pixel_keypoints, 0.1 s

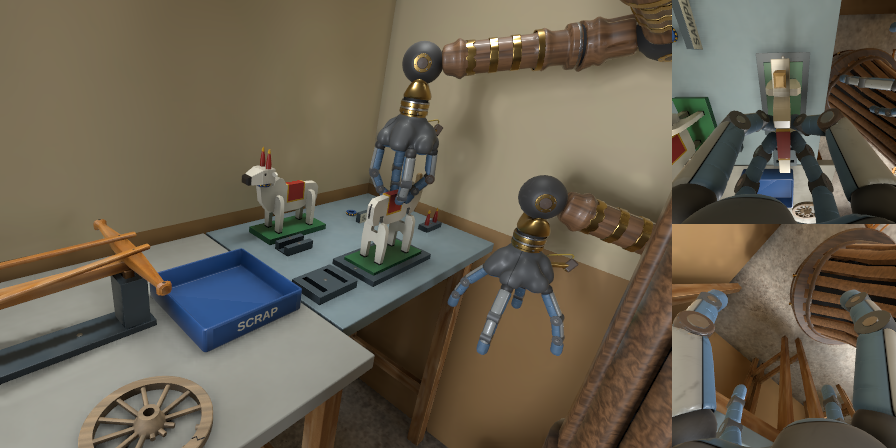R 353 208 860, -11 91 39, -63 24 -74, 195, tips 0 -110 179, 109 0 179, 0 109 179, -109 0 179. L 140 -66 921, -12 91 39, 99 12 4, 22, tips 0 21 178, 20 -3 177, 2 -21 177, -19 3 177. Base. Camera 1273, 11 -91 -39

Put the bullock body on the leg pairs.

R679572500678615500645679500t500500500 L570381502565459501554458502t502487493i483514490m488516491r512488493 B500500500
